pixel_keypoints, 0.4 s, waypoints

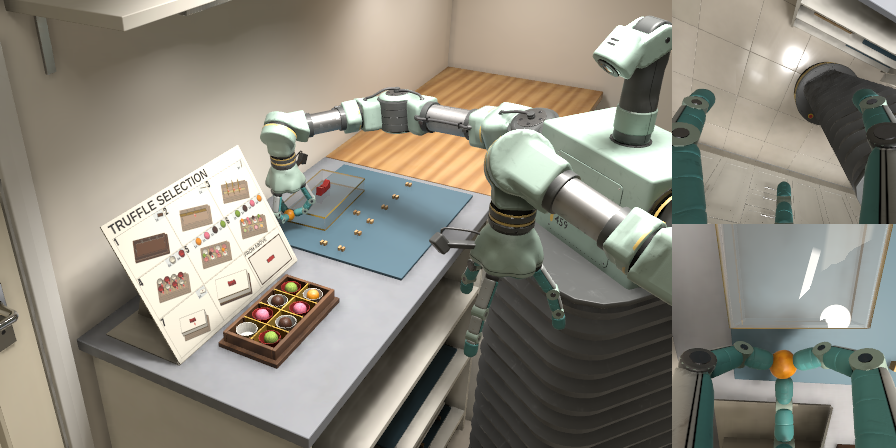R -114 -20 1806, 5 81 59, 56 46 -69, 22, tips 0 -20 132, 16 9 132, -16 9 132. L 228 130 1029, 0 87 50, -40 -46 80, 142, tips 0 82 147, 71 -41 147, -71 -41 147. Base. Camera 1786, 0 -87 -50

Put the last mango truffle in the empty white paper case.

R448420497450478495456485500t500502499i496498498m505497497 L670528500629591500695687500 B500500500
